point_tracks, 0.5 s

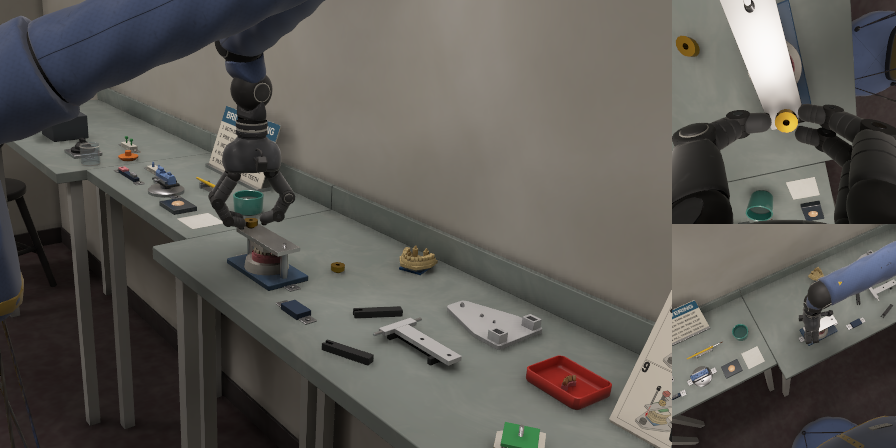R -164 0 1494, -3 94 34, -96 7 -28, 29, tips 0 -27 158, 15 26 159, -15 25 160. Camera 1413, 4 -94 -34
0: (251.0, 163.8, 1.453)
1: (263.7, 222.3, 1.501)
2: (238.8, 223.9, 1.487)
3: (0.000, -0.027, 0.158)
4: (0.015, 0.026, 0.159)
5: (-0.015, 0.025, 0.160)

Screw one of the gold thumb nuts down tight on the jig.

0: (251.0, 163.5, 1.454)
1: (256.0, 218.7, 1.518)
2: (245.8, 226.6, 1.473)
4: (0.015, 0.025, 0.159)
